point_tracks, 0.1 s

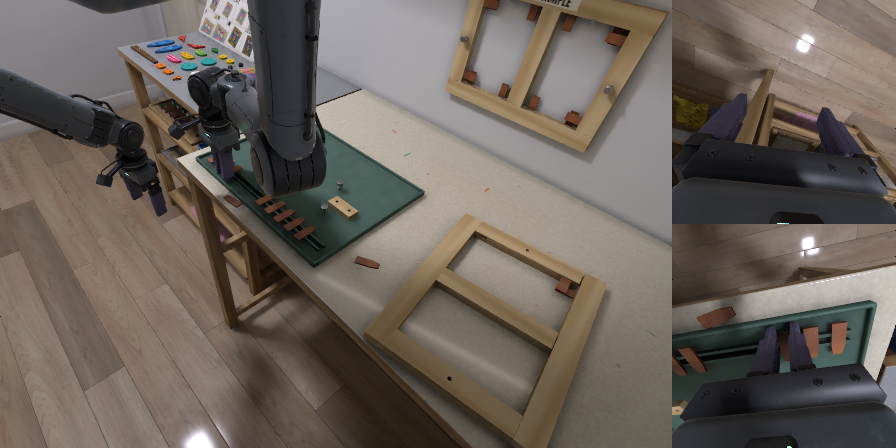R -270 -130 932, -6 72 69, -68 -54 50, 18. L -502 -59 1028, -6 72 69, -81 -44 38, 94. Base. Camera 1395, 6 -72 -69
0: (216.0, 125.2, 0.849)
1: (228.1, 173.1, 0.923)
2: (219.8, 165.8, 0.942)
10: (133.9, 164.3, 0.944)
11: (134.5, 192.5, 1.049)
12: (161.2, 210.1, 1.006)
base: (0.000, 0.000, 0.000)

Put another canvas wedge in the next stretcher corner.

0: (215.9, 124.0, 0.847)
1: (227.8, 172.0, 0.921)
2: (219.7, 164.9, 0.939)
